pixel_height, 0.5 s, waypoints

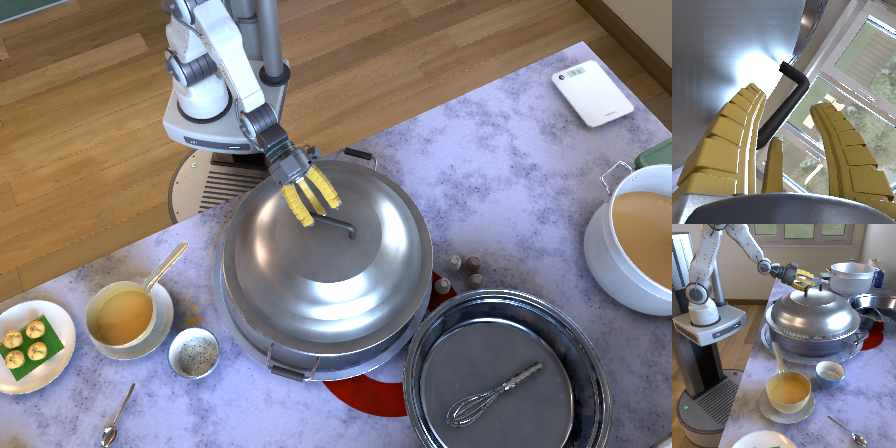R -12 1023 504, 56 38 -73, 72 -66 21, 56. Camera 1318, 1 90 43, 100 -2 0

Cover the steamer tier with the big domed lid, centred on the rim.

R302178352500500500499
